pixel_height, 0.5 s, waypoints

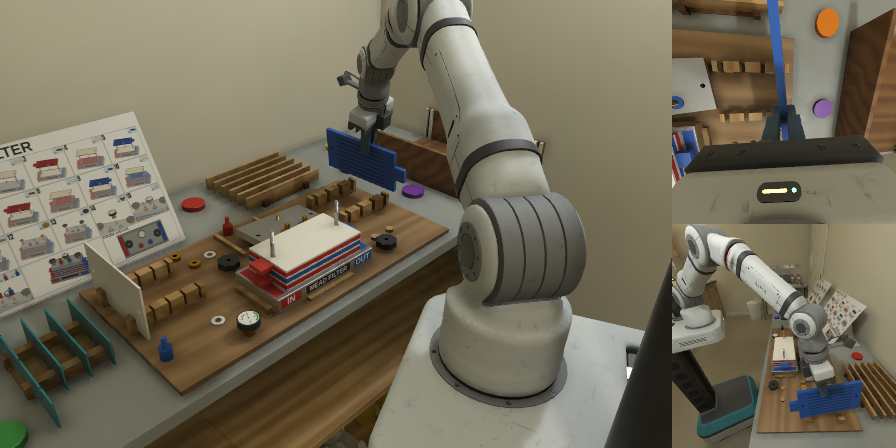R 82 540 1286, -3 96 27, 62 -20 76, 9. Base. Camera 703, 1 50 86, 100 -1 0

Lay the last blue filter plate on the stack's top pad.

R362148186548457491491 B500500500
